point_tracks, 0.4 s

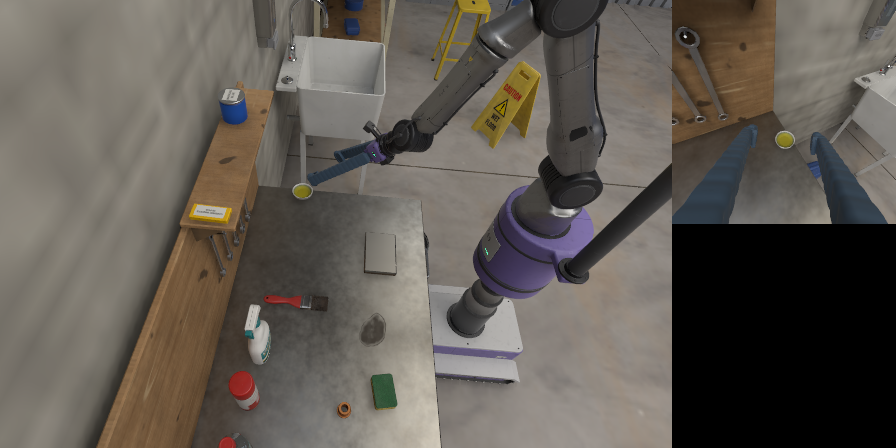R -30 -202 1381, -58 9 81, 61 -61 50, 125. Camera 1245, 6 -60 -80
0: (346.8, 159.1, 1.284)
1: (313.6, 177.8, 1.345)
2: (338.7, 155.9, 1.417)

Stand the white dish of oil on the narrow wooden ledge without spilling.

0: (334.8, 169.2, 1.375)
1: (304.2, 186.1, 1.437)
2: (328.5, 165.3, 1.509)
